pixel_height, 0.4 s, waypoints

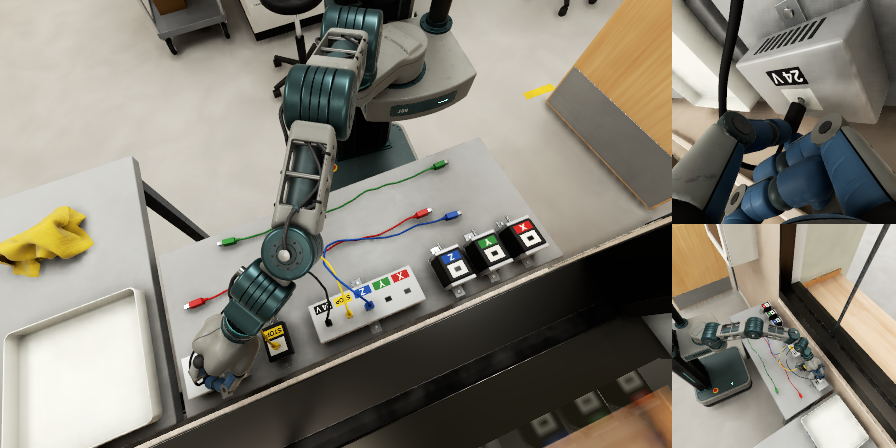R -261 629 -37, -54 70 -46, 64 -1 -77, 0, tips 0 -5 156, -17 0 122, 0 14 158, 23 0 94. Base. Camera 717, -4 92 38, 100 4 0

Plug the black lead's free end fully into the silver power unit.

R209372075502500499512t500480503i492500486m500495498r501500504 B500500500
